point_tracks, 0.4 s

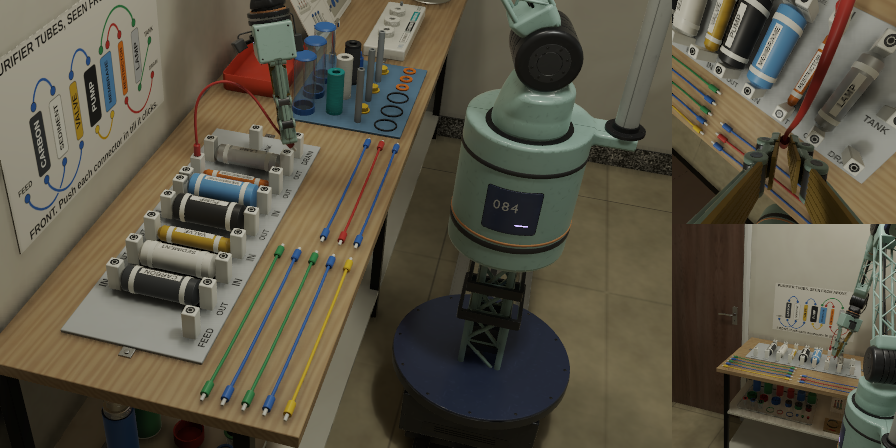R -105 -201 1851, 14 93 34, -16 -32 93, 13. Base. Camera 1075, 5 -81 -59
0: (277.9, 76.6, 1.810)
1: (287.6, 132.6, 1.835)
2: (285.9, 129.4, 1.867)
base: (0.000, 0.000, 0.000)

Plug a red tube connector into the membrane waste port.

0: (262.1, 72.7, 1.808)
1: (257.8, 129.3, 1.822)
2: (255.3, 128.2, 1.840)
